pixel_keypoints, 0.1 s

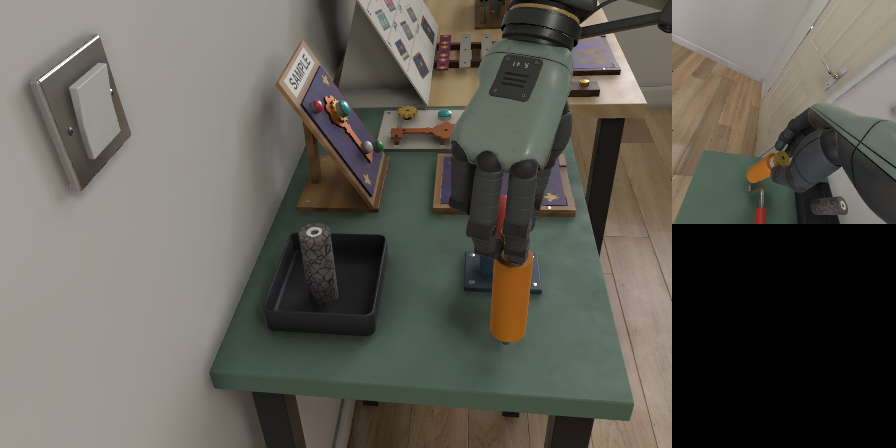R 166 5 588, 9 80 59, -57 53 -63, 25, tips 19 34 149, 31 79 150, 8 78 150, -13 49 80. Base. Camera 530, -10 -81 -58

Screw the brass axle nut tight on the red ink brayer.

R686331501678488502677526498t500503500i499497500m500498500r500500500 B500500500
